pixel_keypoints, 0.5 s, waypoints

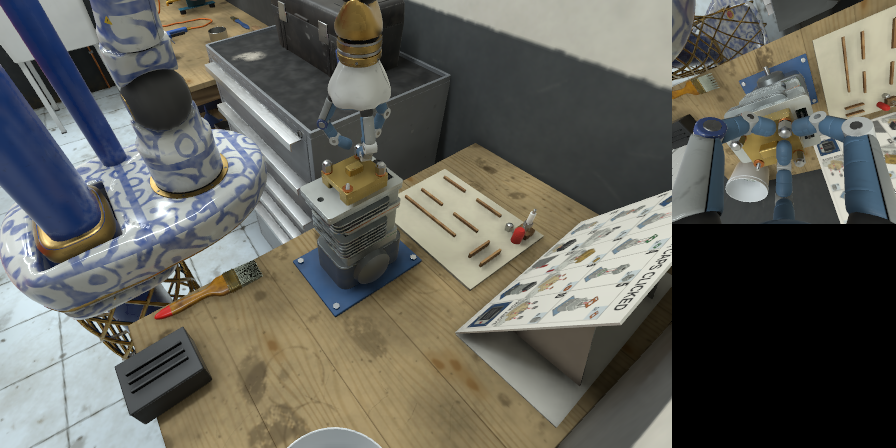R 37 -124 604, 4 68 74, 96 18 -21, 21, tips 0 -18 133, 16 9 132, -16 9 133. Base. Camera 622, -4 -68 -73

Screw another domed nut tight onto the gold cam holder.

R523284500514398475530379526t500500500i500500500m500499500
